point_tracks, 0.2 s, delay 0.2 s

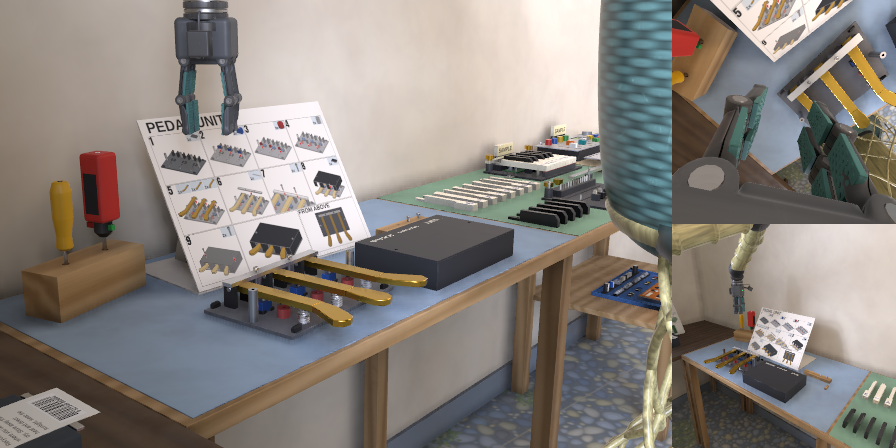R -185 -152 1164, 0 97 25, 99 3 -11, 45. Camera 432, 0 -97 -26
0: (205.8, 36.1, 1.134)
1: (187.5, 119.5, 1.168)
2: (230.7, 120.2, 1.161)

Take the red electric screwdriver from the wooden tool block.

0: (145.4, 36.1, 1.159)
1: (126.9, 117.2, 1.200)
2: (173.4, 119.2, 1.179)
